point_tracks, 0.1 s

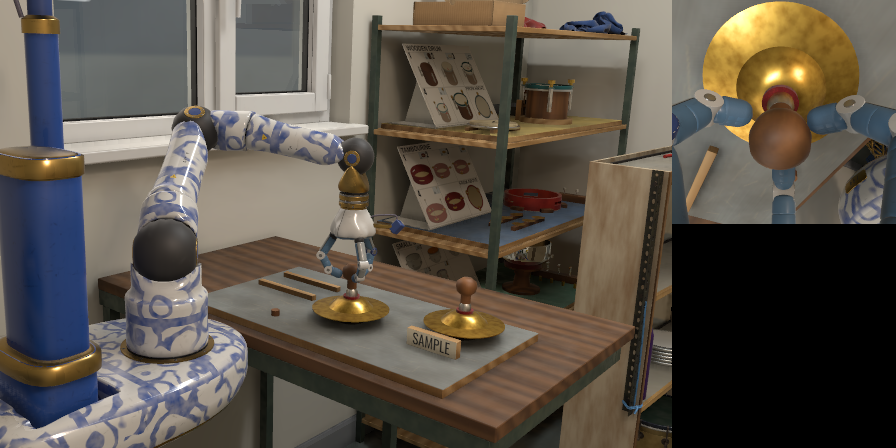R 31 111 1564, -3 97 22, -66 15 -74, 41, tips 0 -33 136, 23 13 132, -23 13 132. Base. Camera 1433, 3 -97 -23
0: (352.1, 220.3, 1.537)
1: (359.6, 274.5, 1.586)
2: (340.3, 280.5, 1.541)
3: (0.000, -0.033, 0.136)
4: (0.023, 0.013, 0.132)
5: (-0.023, 0.013, 0.132)
base: (0.000, 0.000, 0.000)

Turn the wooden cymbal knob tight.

0: (352.9, 219.9, 1.537)
1: (353.7, 273.0, 1.593)
2: (347.6, 281.4, 1.533)
3: (0.000, -0.032, 0.134)
4: (0.025, 0.014, 0.132)
5: (-0.024, 0.014, 0.132)
